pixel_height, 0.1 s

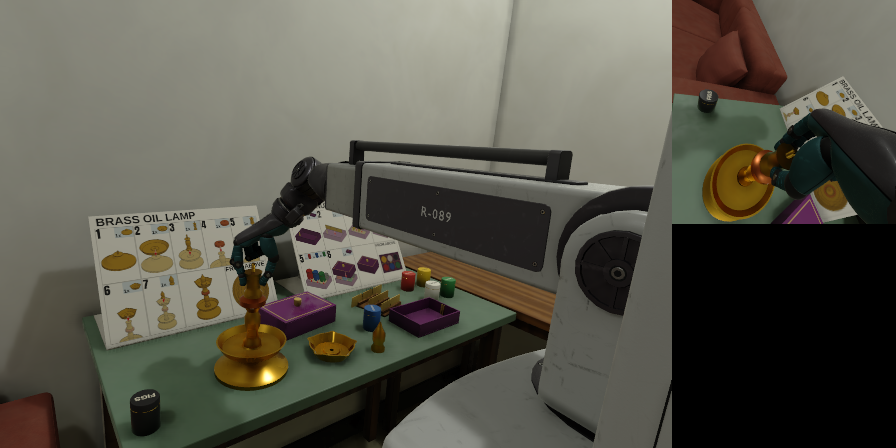R -145 295 764, 1 100 -1, -99 1 14, 20, tips 14 29 121, 24 64 123, 6 64 122, -8 28 64, -17 31 56. Base. Camera 493, 1 22 97, 100 -6 0

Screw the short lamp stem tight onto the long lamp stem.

R252277198501550500485t504514496i498492498m500495499r500500500l501500501 B500500500
